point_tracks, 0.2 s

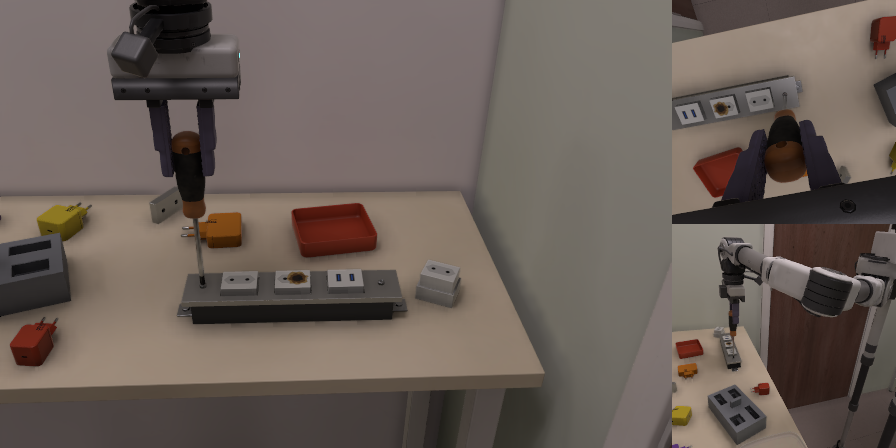R -147 -62 621, -2 85 53, -100 3 -9, 28. Base. Camera 474, 2 -85 -53
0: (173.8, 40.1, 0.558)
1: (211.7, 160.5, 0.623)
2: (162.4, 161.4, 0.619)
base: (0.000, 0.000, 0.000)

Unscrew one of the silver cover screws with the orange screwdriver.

0: (175.8, 45.0, 0.562)
1: (207.7, 159.9, 0.635)
2: (172.1, 169.7, 0.615)
